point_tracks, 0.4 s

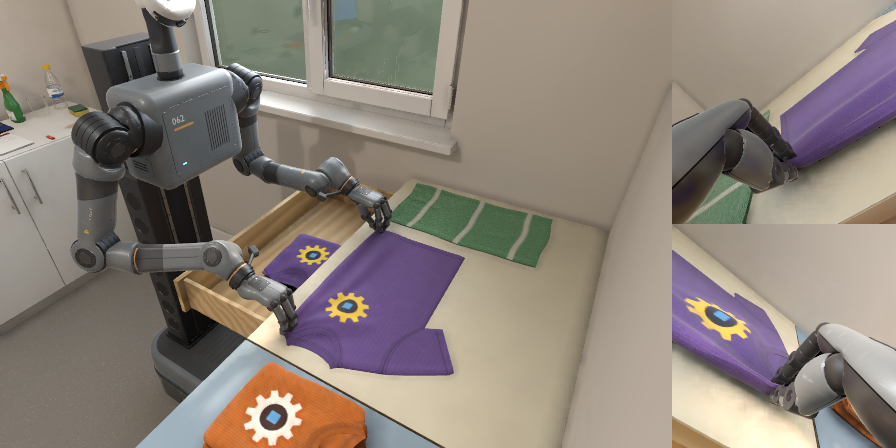R -105 224 1002, 38 87 32, 75 -9 -65, 0, tips 17 36 124, 24 50 125, 6 51 125, -13 47 121. L 129 11 1301, 38 87 32, -75 9 65, 0, tips 16 -36 124, 24 -51 125, 6 -52 125, -13 -48 121. Base. Camera 911, -2 -82 -57
0: (266.3, 277.6, 0.964)
1: (285.9, 321.0, 1.009)
2: (291.9, 321.5, 0.996)
3: (0.017, 0.036, 0.124)
4: (0.024, 0.050, 0.125)
5: (0.006, 0.051, 0.125)
6: (-0.013, 0.047, 0.121)
10: (364.2, 190.4, 1.263)
11: (375.9, 227.0, 1.307)
12: (381.4, 226.4, 1.294)
13: (0.016, -0.036, 0.124)
14: (0.024, -0.051, 0.125)
15: (0.006, -0.052, 0.125)
16: (-0.013, -0.048, 0.121)
base: (0.000, 0.000, 0.000)

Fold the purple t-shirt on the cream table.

0: (265.3, 276.4, 0.963)
1: (284.8, 319.8, 1.008)
2: (290.8, 320.3, 0.995)
3: (0.018, 0.031, 0.123)
4: (0.025, 0.065, 0.126)
5: (0.006, 0.066, 0.125)
6: (-0.015, 0.072, 0.123)
10: (363.8, 189.9, 1.262)
11: (375.5, 226.4, 1.307)
12: (381.0, 225.9, 1.294)
13: (0.017, -0.032, 0.122)
14: (0.025, -0.064, 0.125)
15: (0.006, -0.064, 0.124)
16: (-0.015, -0.072, 0.123)
